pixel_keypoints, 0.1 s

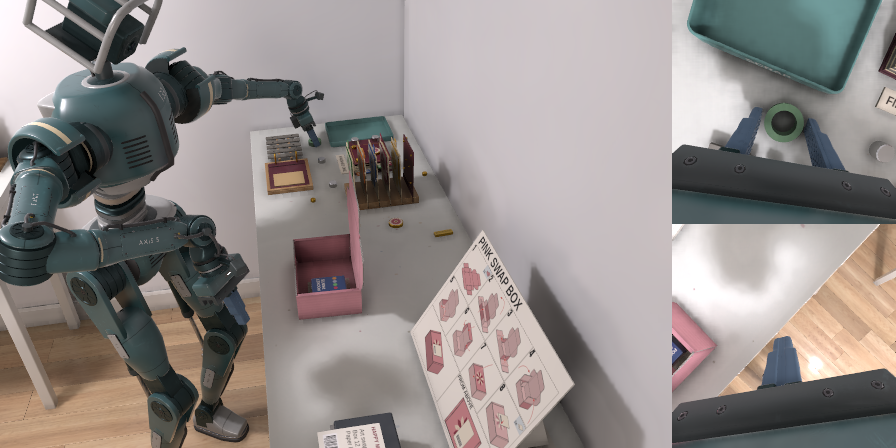R -190 189 1284, 37 84 39, -44 53 -73, 0. L -77 -299 2245, 35 72 60, 29 52 -80, 54. Base. Camera 1027, -6 -83 -56

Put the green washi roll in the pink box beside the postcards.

R380566500 L464331500480378502475367498 B500500500
